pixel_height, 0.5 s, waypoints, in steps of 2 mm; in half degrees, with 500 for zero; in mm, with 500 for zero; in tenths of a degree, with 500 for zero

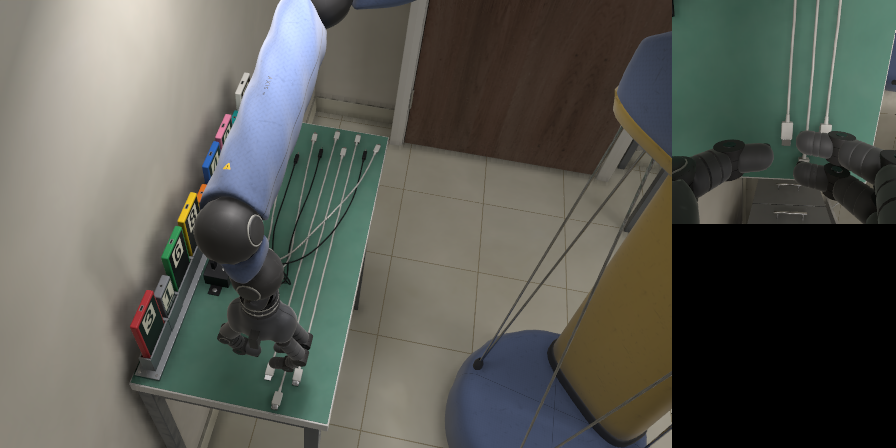R -79 1024 493, 1 100 0, 98 -1 -20, 18, tips 0 -21 159, 15 19 160, -15 20 160. Base. Camera 1889, 3 79 61, 100 -4 0

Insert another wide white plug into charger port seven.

R272363400500500493501t500500500i500500500m500500500 B500500500
